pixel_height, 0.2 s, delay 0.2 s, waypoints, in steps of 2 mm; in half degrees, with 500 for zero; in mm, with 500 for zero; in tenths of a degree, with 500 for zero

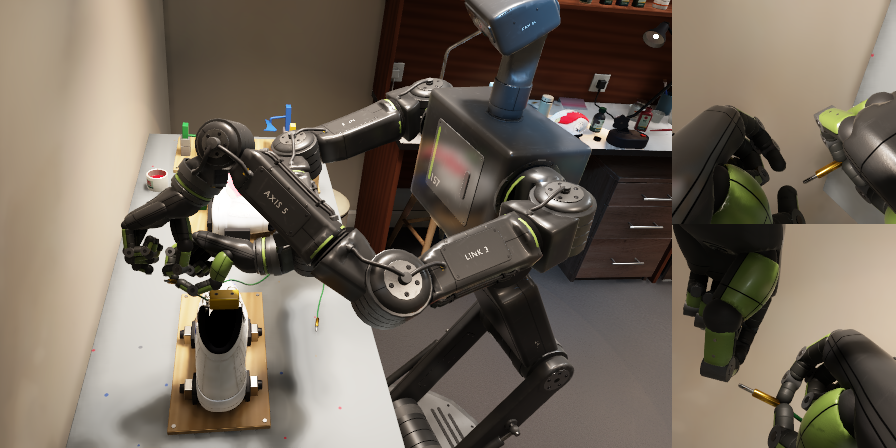R -191 588 664, -68 51 -52, -72 -37 58, 0, tips 17 38 106, 20 51 108, 7 44 66, -10 42 59, -21 41 53. L -202 546 628, 3 87 -49, 96 -16 -22, 6, tips 18 -32 106, 18 -62 108, 7 -44 73, -10 -40 63, -21 -39 59. Base. Camera 1657, 6 56 83, 99 -11 0

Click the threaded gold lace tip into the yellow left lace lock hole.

R174282539526491512500t501506497i500494496m500500501r500499501l501500501 L138277557492503495499t500500501i500499500m500500501r500500503l500500500 B500500500
